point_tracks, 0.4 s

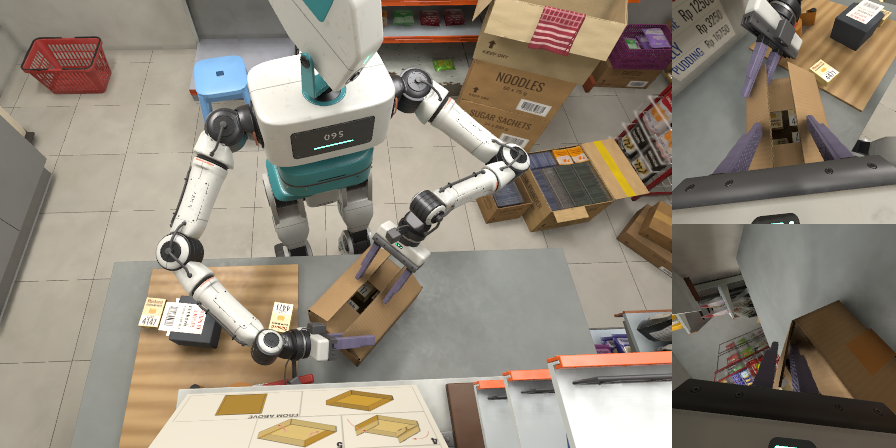R 76 288 979, 88 7 47, -47 1 88, 21. L 97 158 998, -41 75 51, -73 -61 31, 81. Base. Camera 1124, 1 -46 -89
0: (322.4, 341.4, 0.922)
1: (369.8, 339.8, 0.961)
2: (360.8, 335.7, 0.997)
10: (395.9, 251.3, 0.936)
11: (358.0, 272.2, 1.013)
12: (388.2, 298.3, 0.982)
base: (0.000, 0.000, 0.000)

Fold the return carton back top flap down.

0: (298.8, 341.1, 0.895)
1: (347.6, 346.0, 0.934)
2: (339.0, 341.4, 0.971)
10: (395.8, 252.3, 0.940)
11: (358.7, 272.8, 1.019)
12: (388.4, 298.5, 0.988)
